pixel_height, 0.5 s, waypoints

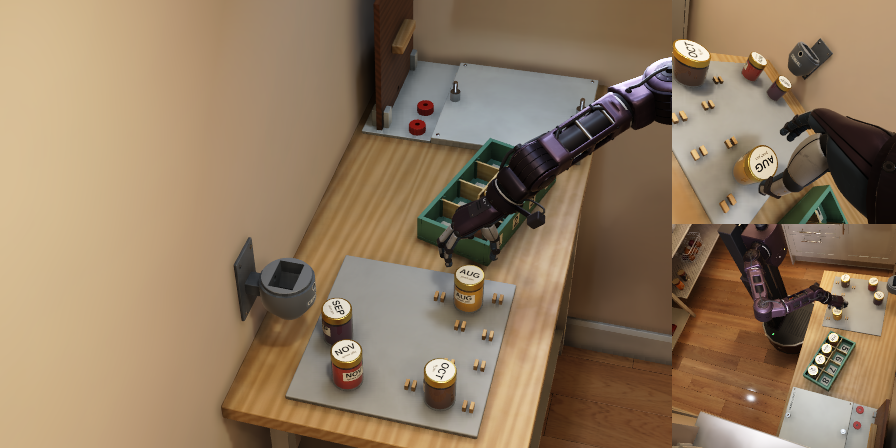R 171 1292 1370, 0 100 0, -100 0 -6, 64, tips 13 1 105, 20 77 105, 6 77 105, -9 34 55, -18 32 50. Base. Camera 1417, -3 66 75, 100 4 0

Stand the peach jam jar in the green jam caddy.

R470261113500500500501t500500500i500500500m500500500r500500500l501500499 B500500500
